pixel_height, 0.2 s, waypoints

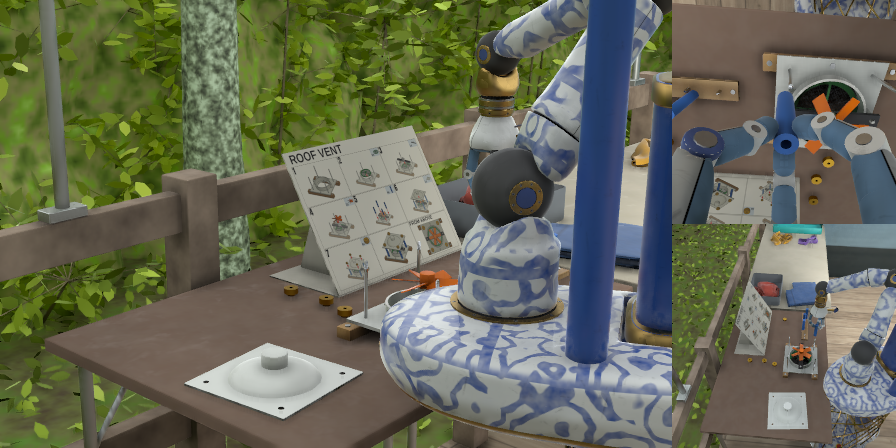R 271 427 1647, 1 100 1, -93 2 -38, 14, tips 0 -13 147, 14 8 146, -14 8 146. Base. Camera 665, 0 27 96, 100 0 0

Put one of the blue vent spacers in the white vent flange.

R491205228499500501486t500505498i493496497m506496497 B500500500
